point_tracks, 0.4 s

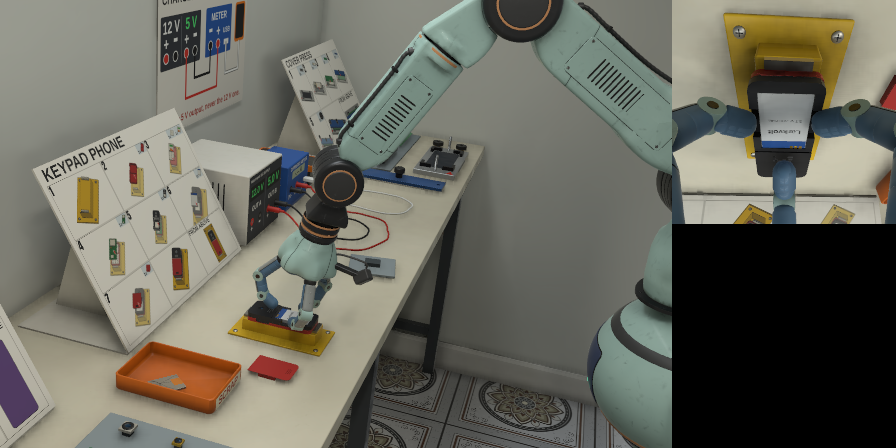R -76 145 1266, -31 86 41, -68 10 -73, 43, tips 0 -30 132, 25 15 133, -25 15 132. Base. Camera 654, 9 -92 -38
0: (310.0, 250.3, 1.217)
1: (301.5, 310.1, 1.289)
2: (273.0, 317.5, 1.243)
3: (0.000, -0.030, 0.132)
4: (0.025, 0.015, 0.133)
5: (-0.025, 0.015, 0.132)
base: (0.000, 0.000, 0.000)

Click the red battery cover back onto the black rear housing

0: (305.5, 246.4, 1.175)
1: (299.9, 307.4, 1.253)
2: (262.6, 315.9, 1.198)
3: (0.000, -0.036, 0.138)
4: (0.032, 0.018, 0.138)
5: (-0.032, 0.019, 0.138)
